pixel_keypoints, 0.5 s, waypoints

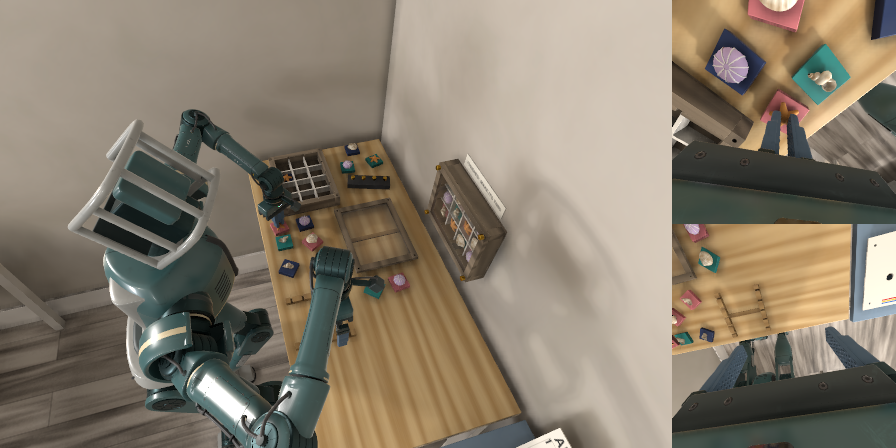R -3 203 935, 0 62 78, 28 75 -60, 110. L -197 -6 1465, 1 62 78, -69 57 -45, 11. Base. Camera 1180, 0 -62 -78

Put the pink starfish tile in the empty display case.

R497595500 L437446476439485479444480476 B500500500
